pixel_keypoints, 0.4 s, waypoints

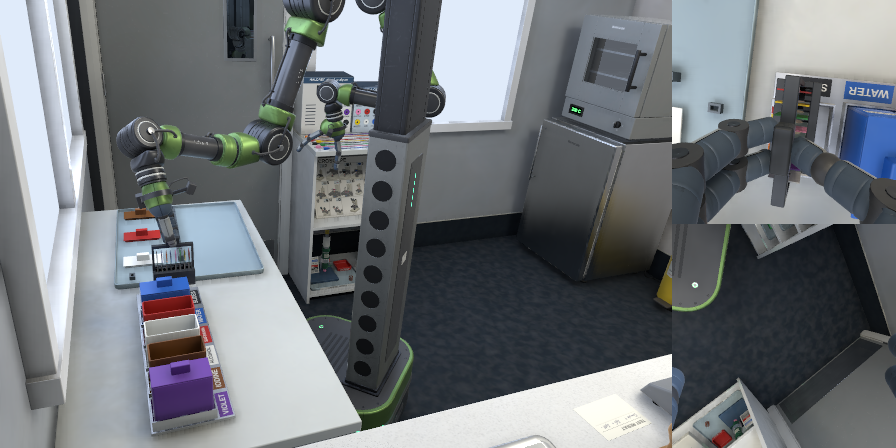R -63 -241 1953, -46 81 36, -89 -44 -13, 126, tips 0 -75 146, 12 74 147, -12 74 147. L -372 35 1231, 7 80 60, 36 54 -76, 5, tips 0 10 143, 12 -12 146, -12 -11 146. Base. Camera 746, 7 -90 -43

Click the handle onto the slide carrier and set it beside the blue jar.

R497355500i500500500m500500500 L308469480323539483323532479t500466477i500532482m500530483 B500500500
